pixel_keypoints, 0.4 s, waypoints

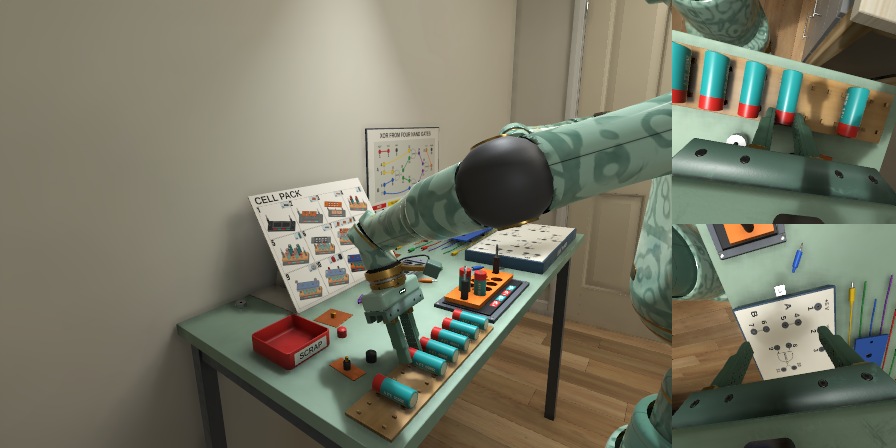R 505 -31 1068, 5 97 23, -75 -12 66, 92. L 127 219 632, 30 95 -2, -67 20 -71, 25. Base. Camera 388, -5 -97 -22

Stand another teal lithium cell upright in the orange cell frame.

R674421500 L562543498574645526581639498 B500500500
